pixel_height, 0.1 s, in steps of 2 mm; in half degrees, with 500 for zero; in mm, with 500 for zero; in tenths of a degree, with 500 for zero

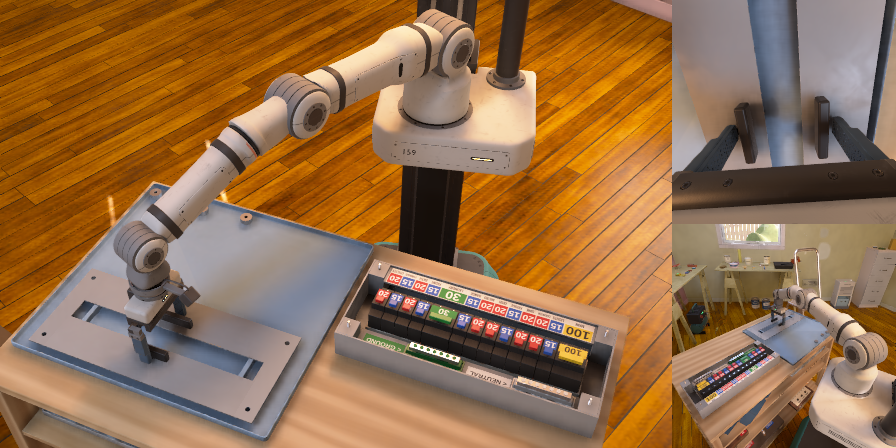R -338 1165 963, 1 100 0, -40 0 -92, 110. Base. Camera 2003, -1 68 73, 100 2 0

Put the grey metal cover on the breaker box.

R163333417500500501460 B500500500
